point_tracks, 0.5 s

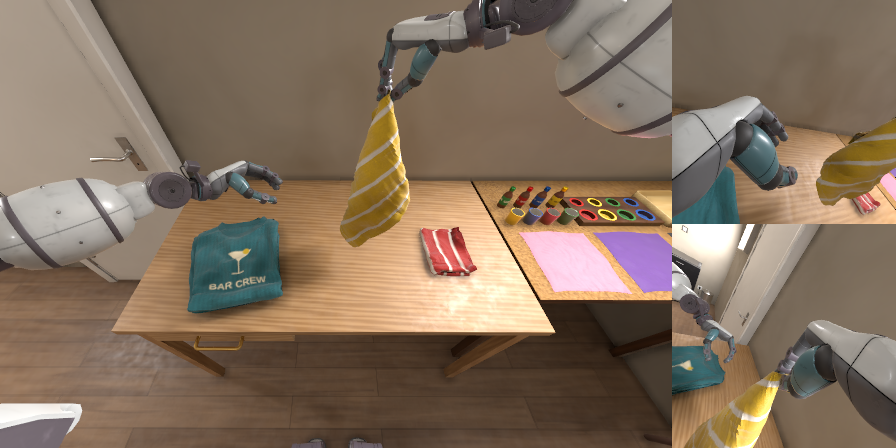R 108 -274 515, -30 45 84, -75 -66 8, 0, tips 19 49 153, 31 63 155, 5 59 154. L -181 -97 705, 85 36 39, -1 75 -66, 50, tips 22 -23 153, 30 -93 155, 6 -93 155. Base. Head 0 49. Camera 1546, 0 -66 -75
0: (420.5, 28.3, 0.413)
1: (390.4, 95.0, 0.514)
2: (383.1, 89.2, 0.516)
3: (0.019, 0.049, 0.153)
4: (0.031, 0.063, 0.155)
5: (0.005, 0.059, 0.154)
10: (229.3, 170.9, 0.658)
11: (269.5, 197.6, 0.681)
12: (273.9, 181.5, 0.728)
13: (0.022, -0.023, 0.153)
14: (0.030, -0.093, 0.155)
15: (0.006, -0.093, 0.155)
base: (0.000, 0.000, 0.000)
head: (0.001, 0.848)

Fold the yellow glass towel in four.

0: (424.2, 26.4, 0.415)
1: (391.5, 95.2, 0.509)
2: (383.2, 90.2, 0.508)
3: (0.025, 0.080, 0.140)
4: (0.028, 0.041, 0.146)
5: (0.007, 0.051, 0.149)
10: (229.4, 170.9, 0.658)
11: (269.6, 197.7, 0.681)
12: (274.0, 181.5, 0.728)
15: (0.005, -0.093, 0.154)
